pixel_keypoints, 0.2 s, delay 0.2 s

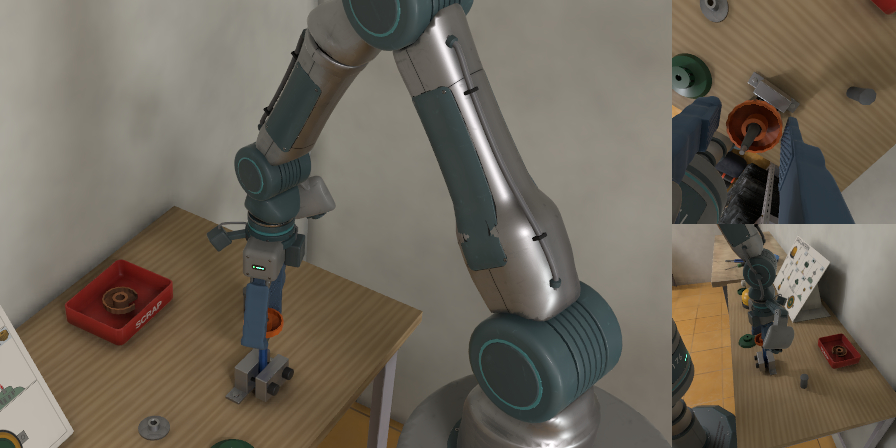R -95 123 1570, -6 80 60, 22 -57 79, 67. Base. Camera 1168, 5 -80 -60

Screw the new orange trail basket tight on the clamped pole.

R413532495432654502393608489 B500500500
